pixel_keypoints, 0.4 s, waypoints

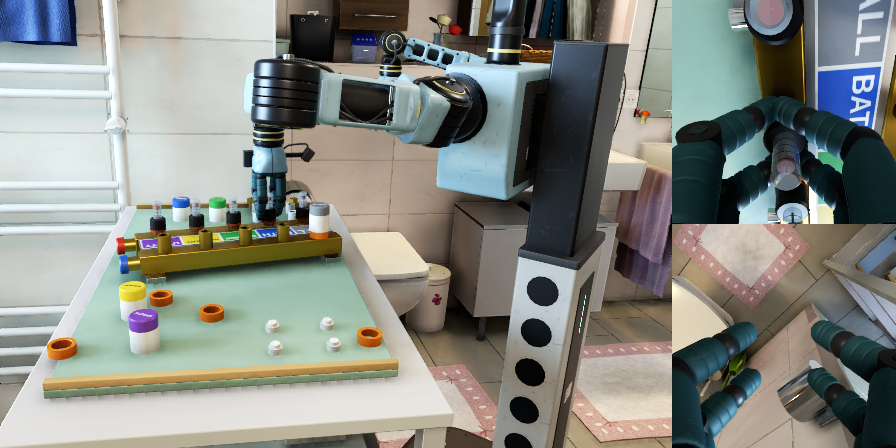R 142 -276 1651, -4 95 31, -57 23 -79, 34, tips 18 -25 131, 19 25 131, -19 25 131, -19 -24 131. L -135 -26 1185, -4 95 31, 29 31 -91, 0, tips 21 -1 126, 19 -8 132, -19 2 127, -19 8 132. Base. Camera 432, 4 -95 -31

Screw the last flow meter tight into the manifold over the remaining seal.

R552286500553350498546353502t500500500i500500500m500500500r500500500 L432390499437482496428476503t498516504i500493499m500483504r500507499 B500500500
